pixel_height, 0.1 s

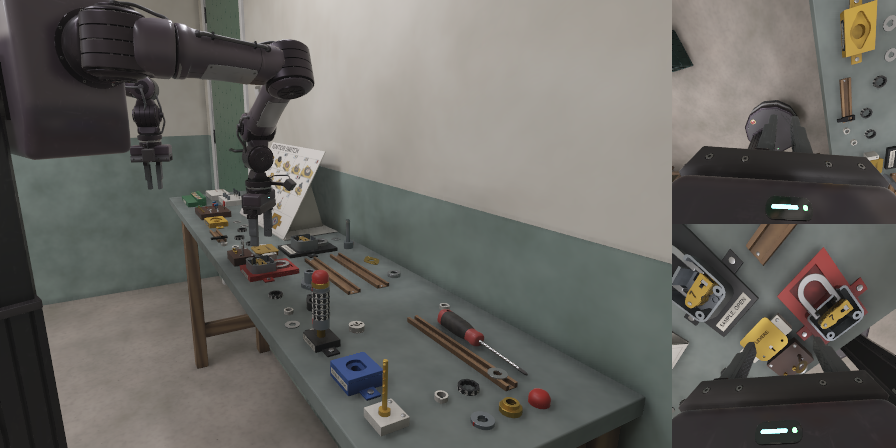R -200 341 1168, 0 100 0, -22 0 -97, 82. L -555 240 1391, 0 100 0, 99 0 11, 18. Base. Camera 411, 0 26 97, 100 1 0

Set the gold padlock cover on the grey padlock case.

R261234069500459500500 L154184171500500500500 B500500500
